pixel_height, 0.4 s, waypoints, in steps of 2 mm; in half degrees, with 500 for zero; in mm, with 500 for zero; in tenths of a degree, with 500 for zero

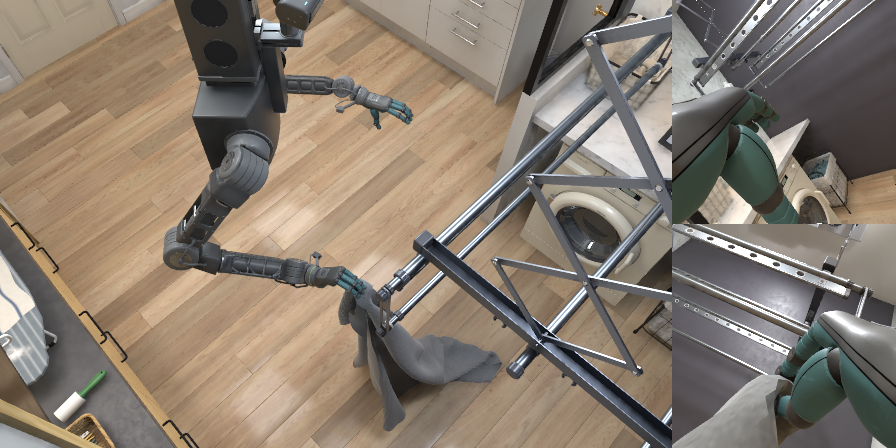R 16 1530 714, 86 32 -40, 29 -95 -14, 7, tips 14 25 124, 21 47 125, 4 47 126, -12 44 120. L 145 1533 1349, 55 79 -26, -72 61 35, 96, tips 15 21 118, 21 -115 119, 4 -115 121, -12 -116 116. Base. Camera 2785, -3 85 52, 100 4 0

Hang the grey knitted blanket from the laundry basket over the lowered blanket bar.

R361287629499501499493t507545478i496474485m502486491r501497498 L393124626500500500500 B472470367
